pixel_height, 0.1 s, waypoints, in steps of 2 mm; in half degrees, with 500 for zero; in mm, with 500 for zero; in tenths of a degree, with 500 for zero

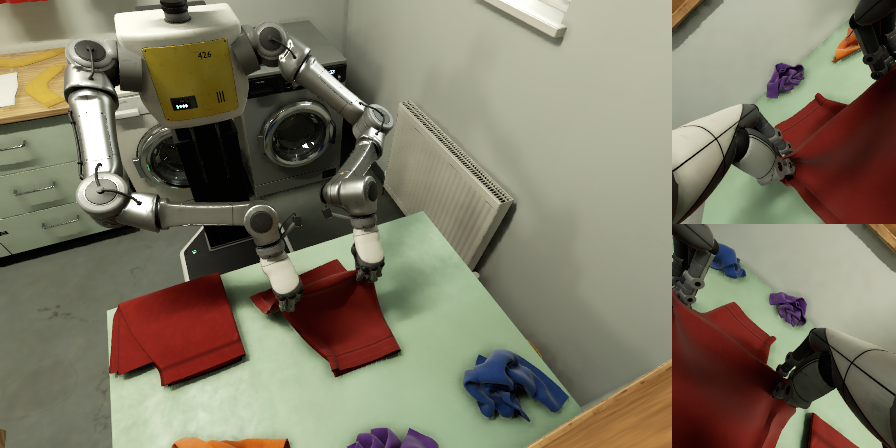R -75 824 465, 0 100 0, 48 0 -88, 3, tips 16 36 135, 26 55 136, 2 56 136, -11 51 132. L 106 825 543, 0 100 0, -31 0 95, 2, tips 16 -36 135, 25 -54 136, 3 -55 135, -11 -51 131. Base. Camera 1748, 3 75 66, 100 -5 0

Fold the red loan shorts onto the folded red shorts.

R290292477500500500497t507546476i492474486m504486493r500500500 L362268477500500500498t506455476i493525487m503513492r500500500 B500500500
